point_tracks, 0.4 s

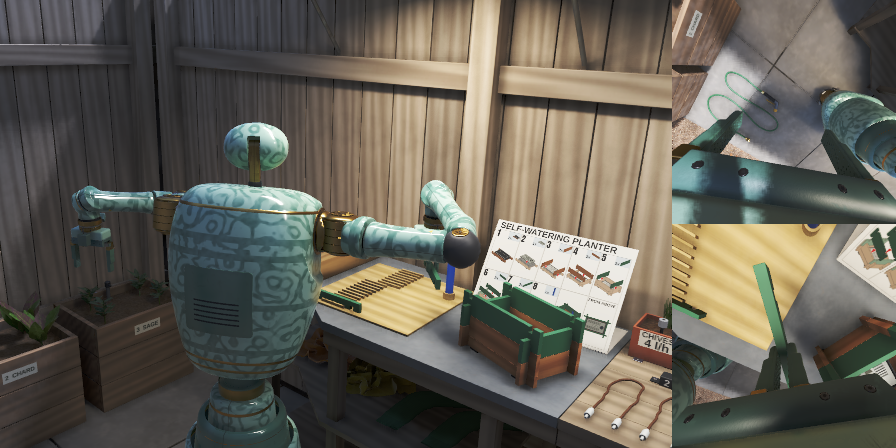R 275 124 1787, -3 96 28, 100 2 4, 11. L -756 129 1950, -3 96 29, 96 10 -25, 110. Base. Camera 813, 3 -96 -29
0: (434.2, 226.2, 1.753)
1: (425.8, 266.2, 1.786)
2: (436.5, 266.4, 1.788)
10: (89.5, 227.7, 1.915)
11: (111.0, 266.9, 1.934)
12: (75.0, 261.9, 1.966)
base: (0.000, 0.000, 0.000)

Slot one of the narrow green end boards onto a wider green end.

0: (464.8, 225.6, 1.675)
1: (457.4, 267.2, 1.711)
2: (464.9, 268.0, 1.706)
10: (89.6, 227.7, 1.915)
11: (111.0, 266.9, 1.934)
12: (75.0, 261.9, 1.967)
